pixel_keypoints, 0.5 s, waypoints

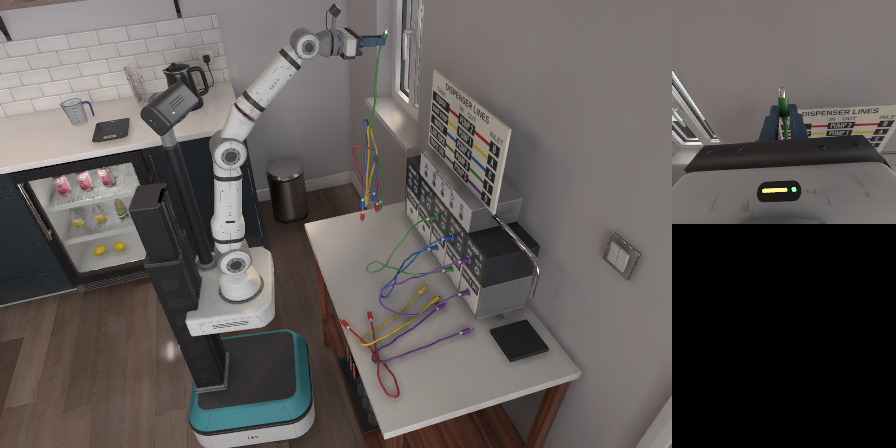R 125 -528 1363, 94 -16 30, 34 59 -74, 14. Base. Camera 1997, -6 -78 -63

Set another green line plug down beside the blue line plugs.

R504229522540224519543228526 B500500500
